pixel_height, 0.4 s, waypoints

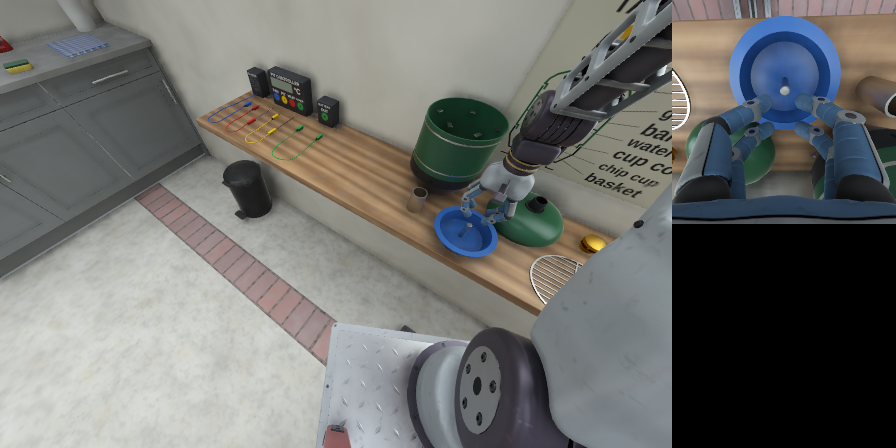R 367 466 360, -1 100 0, -81 0 59, 24, tips 18 -20 146, 18 20 146, -18 20 146, -18 -20 146. Camera 559, 0 82 57, 100 0 0

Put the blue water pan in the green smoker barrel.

R471219060500500500501t500501500i500499500m500499500r500501500
